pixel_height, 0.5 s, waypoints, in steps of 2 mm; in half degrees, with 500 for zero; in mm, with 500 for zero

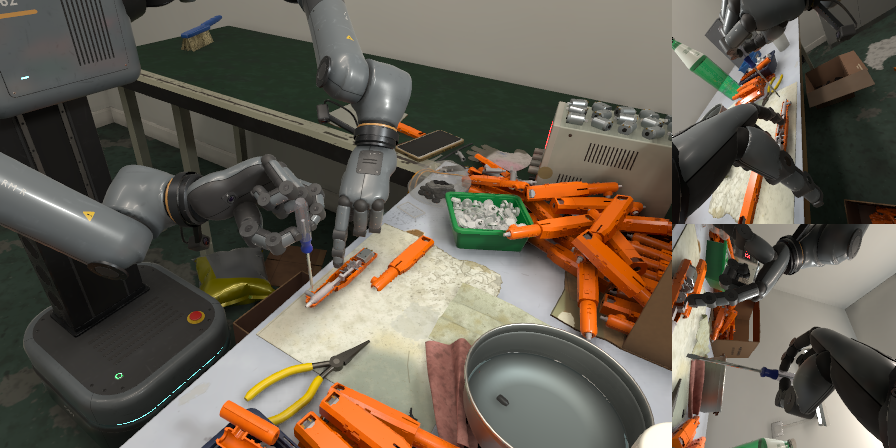R -25 293 404, 71 17 -68, 65 -54 53, 1, tips 16 33 107, 25 56 109, 6 45 63, -14 43 57. L 35 412 554, 0 100 -4, 19 4 98, 73, tips 33 14 121, 30 -110 121, 6 -40 65, -13 -38 59. Camera 1192, 1 57 82, 100 -2 0

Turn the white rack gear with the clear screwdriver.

R318246448528523506499t503506498i499494496m500500500r500500500 L353236390500500500501t500500500i500500500m500500500r500500500
